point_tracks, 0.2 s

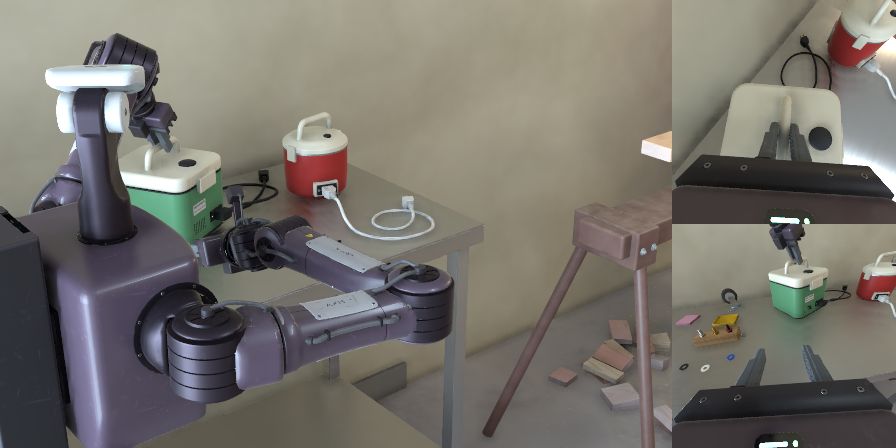R -221 39 1848, -45 2 90, 87 -21 44, 52. L -369 -168 2205, 21 56 80, 92 17 -36, 16. Camera 929, -2 -92 -40
0: (235.1, 245.1, 1.740)
1: (191.8, 249.6, 1.832)
2: (229.6, 240.8, 1.864)
10: (140.9, 107.0, 2.109)
11: (168.5, 144.9, 2.199)
12: (154.0, 142.5, 2.211)

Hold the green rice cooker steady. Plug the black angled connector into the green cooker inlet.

0: (235.1, 244.9, 1.742)
1: (191.9, 249.5, 1.834)
2: (229.6, 240.8, 1.866)
10: (140.9, 109.0, 2.112)
11: (173.9, 147.7, 2.197)
12: (148.5, 143.6, 2.219)
